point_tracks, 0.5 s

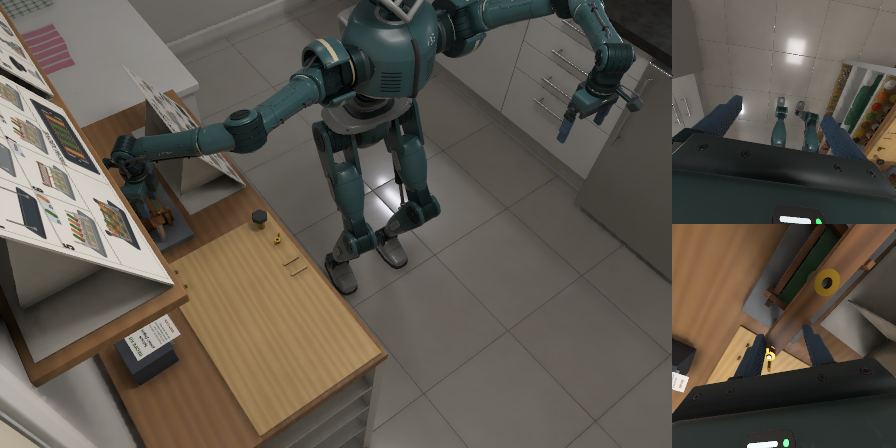R -502 -52 1577, 0 58 81, 9 -81 58, 51. L 591 -231 1422, -1 59 81, -86 41 -30, 110. Base. Camera 1403, 1 -59 -81
0: (135.5, 174.5, 1.480)
1: (144.2, 214.2, 1.557)
2: (151.4, 193.3, 1.598)
10: (598.0, 89.0, 1.325)
11: (559.7, 137.0, 1.402)
12: (599.2, 117.7, 1.442)
base: (0.000, 0.000, 0.000)

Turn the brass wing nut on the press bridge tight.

0: (147.3, 169.2, 1.490)
1: (158.9, 208.6, 1.567)
2: (158.1, 188.5, 1.607)
10: (598.1, 88.9, 1.325)
11: (559.7, 137.0, 1.402)
12: (599.3, 117.7, 1.442)
